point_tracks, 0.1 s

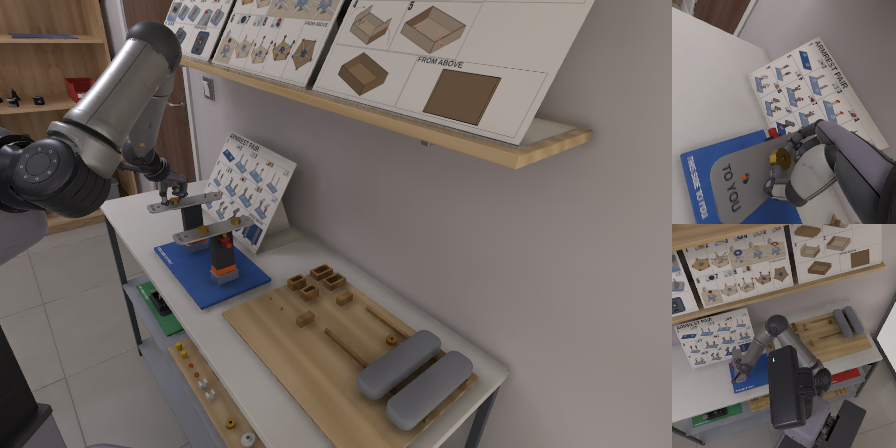R -446 -58 1079, -6 88 47, 42 -41 81, 11, tips 14 22 91, 15 54 92, 6 38 53, -8 35 48. Base. Camera 655, 5 -88 -47
0: (168.3, 160.8, 1.022)
1: (170.1, 204.1, 1.067)
2: (178.5, 200.0, 1.092)
3: (0.014, 0.022, 0.091)
4: (0.015, 0.054, 0.092)
5: (0.006, 0.038, 0.053)
6: (-0.008, 0.035, 0.048)
base: (0.000, 0.000, 0.000)

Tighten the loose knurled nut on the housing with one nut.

0: (166.8, 161.4, 1.020)
1: (169.5, 203.2, 1.073)
2: (177.2, 202.2, 1.081)
3: (0.015, 0.030, 0.088)
4: (0.016, 0.046, 0.088)
6: (-0.008, 0.035, 0.047)
